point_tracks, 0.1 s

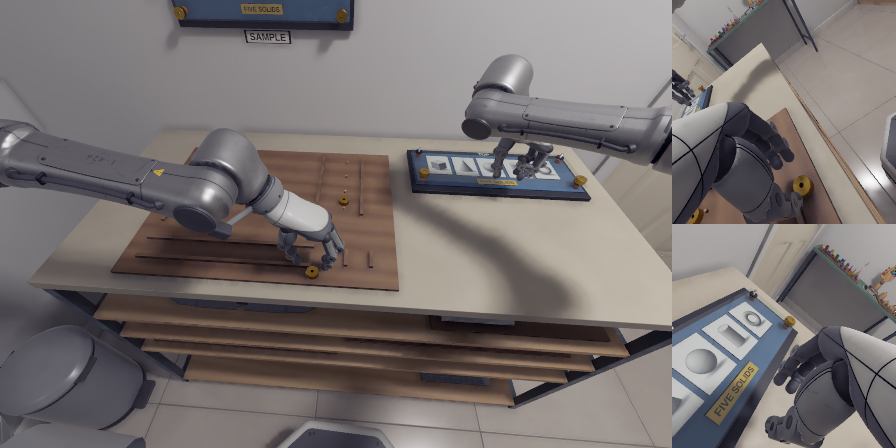R 402 -121 676, 0 67 74, 100 0 1, 35, tips 14 25 134, 26 76 135, 7 77 135, -11 43 71. L -46 68 545, 0 67 75, -100 -3 3, 35, tips 14 -25 134, 25 -76 136, 7 -77 136, -11 -43 71. Base. Camera 509, 0 -67 -75
0: (534.1, 123.5, 0.587)
1: (496.0, 171.2, 0.676)
2: (519.5, 171.1, 0.676)
3: (0.014, 0.025, 0.134)
4: (0.026, 0.076, 0.135)
5: (0.007, 0.077, 0.135)
6: (-0.011, 0.043, 0.071)
10: (305.7, 215.3, 0.455)
11: (296.0, 258.7, 0.546)
12: (325.2, 259.7, 0.544)
13: (0.014, -0.025, 0.134)
14: (0.025, -0.076, 0.136)
15: (0.007, -0.077, 0.136)
16: (-0.011, -0.043, 0.071)
base: (0.000, 0.000, 0.000)

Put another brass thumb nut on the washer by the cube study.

0: (534.1, 123.5, 0.587)
1: (496.1, 171.2, 0.676)
2: (519.2, 171.1, 0.677)
3: (0.014, 0.026, 0.134)
5: (0.007, 0.076, 0.135)
10: (305.3, 217.6, 0.460)
11: (295.8, 260.3, 0.550)
12: (324.8, 261.4, 0.548)
13: (0.015, -0.025, 0.134)
14: (0.025, -0.077, 0.136)
15: (0.007, -0.076, 0.135)
